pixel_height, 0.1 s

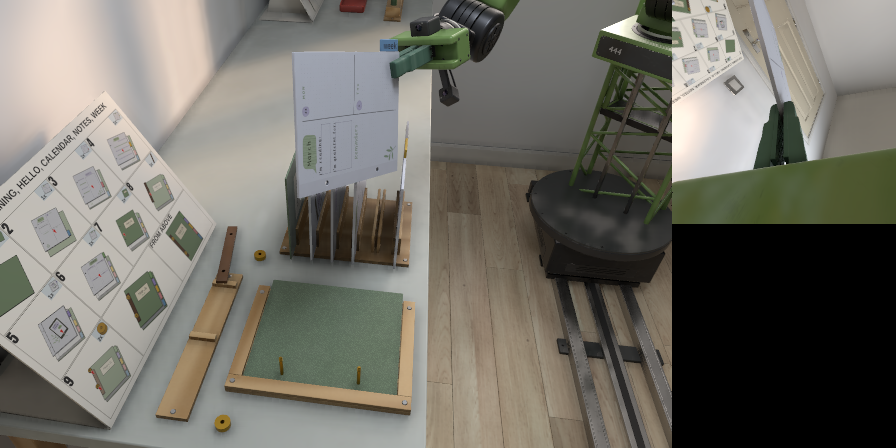R 72 315 705, -62 -3 -78, 76 -27 -59, 3. Base. Camera 659, 0 64 77, 100 -1 0

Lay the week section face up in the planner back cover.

R385086332482519491497
